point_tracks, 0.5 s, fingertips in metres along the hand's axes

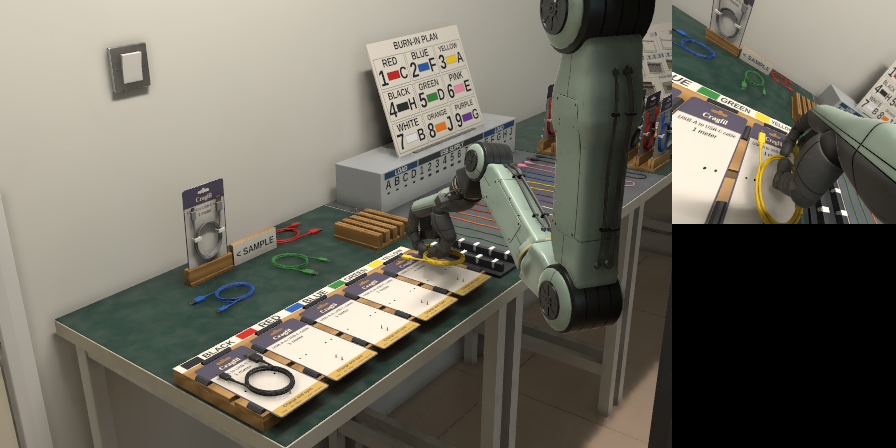R 188 63 1560, -1 92 40, -55 -34 76, 0, tips 23 44 128, 27 66 130, 8 54 76, -13 52 67. Base. Camera 679, -4 -93 -37
0: (431.7, 198.9, 1.512)
1: (431.6, 256.1, 1.552)
2: (425.2, 252.5, 1.568)
3 thumb: (0.023, 0.044, 0.128)
4 index: (0.027, 0.066, 0.130)
5 middle: (0.008, 0.054, 0.076)
6 ring: (-0.013, 0.052, 0.067)
base: (0.000, 0.000, 0.000)

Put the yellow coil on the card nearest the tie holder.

0: (432.5, 202.9, 1.515)
1: (433.3, 259.5, 1.557)
2: (426.9, 255.6, 1.573)
3 thumb: (0.024, 0.053, 0.123)
4 index: (0.027, 0.055, 0.123)
base: (0.000, 0.000, -0.001)
